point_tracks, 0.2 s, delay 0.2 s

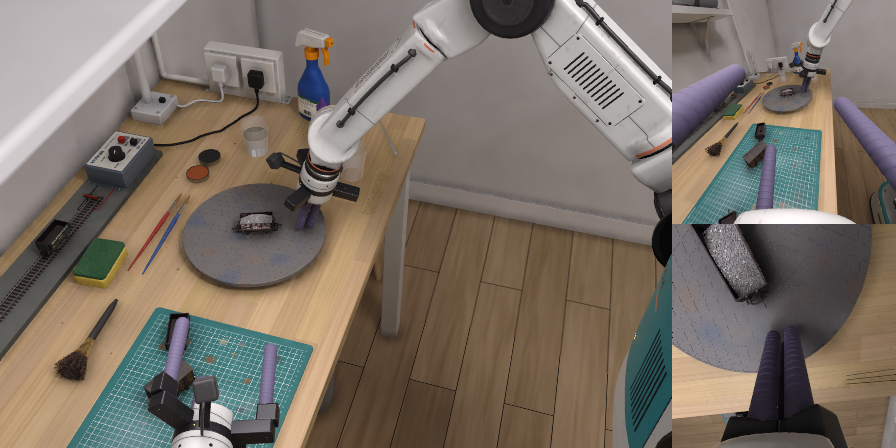R -63 -5 1341, -24 60 76, -36 -79 50, 8. L -149 166 872, 0 -64 77, 100 -7 -6, 116. Camera 1767, -2 -72 -69
0: (316.6, 180.5, 1.250)
1: (305.2, 226.0, 1.334)
2: (300.3, 214.7, 1.348)
10: (203.2, 437.8, 0.780)
11: (270.7, 351.1, 0.868)
12: (164.5, 356.9, 0.876)

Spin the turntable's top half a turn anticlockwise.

0: (299.9, 159.3, 1.301)
1: (288.6, 201.5, 1.389)
2: (286.1, 193.7, 1.399)
10: (202.9, 437.2, 0.781)
11: (270.4, 350.8, 0.869)
12: (164.3, 356.5, 0.877)
